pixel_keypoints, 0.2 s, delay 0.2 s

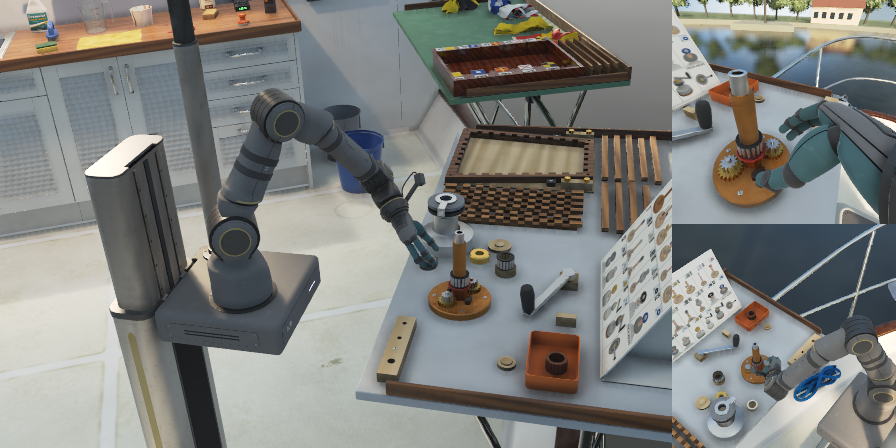R 210 67 1714, 71 67 21, -20 49 -85, 55, tips 12 6 105, 18 73 105, 3 73 105. Base. Camera 1003, -8 -87 -48

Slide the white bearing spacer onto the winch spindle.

R537480548574516553575543551t500500500i500500500m500500500 B500500500
